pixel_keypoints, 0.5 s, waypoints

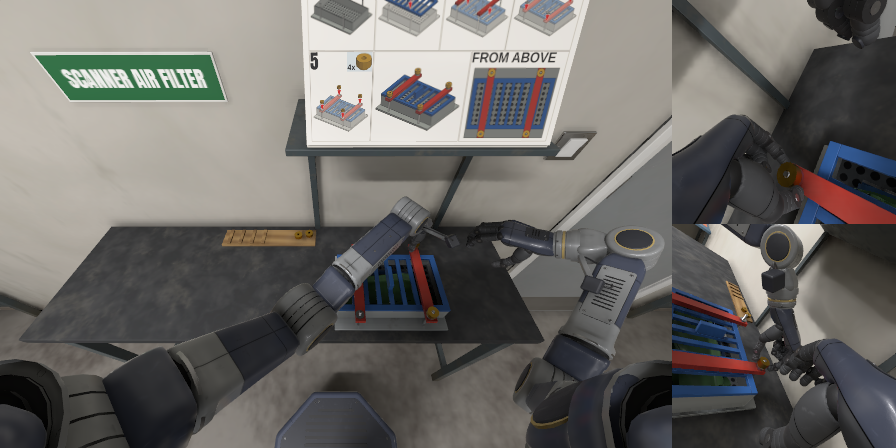R 376 75 603, -31 45 84, -76 -65 7, 65, tips 15 7 124, 21 86 126, 4 87 125, -12 87 122, -28 89 109. L 242 59 728, 0 66 75, -62 59 -52, 16, tips 17 -24 124, 15 -66 126, 7 -45 69, -10 -42 62, -22 -41 56. Base. Head 0 49. Camera 685, 0 -66 -75

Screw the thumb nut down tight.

R692513500658558500634527500t500500500i500500500m500500500r500500500l500500500 L588487500576530506579524494t499495499i501506498m500500499r500500500l500500500 B500500500
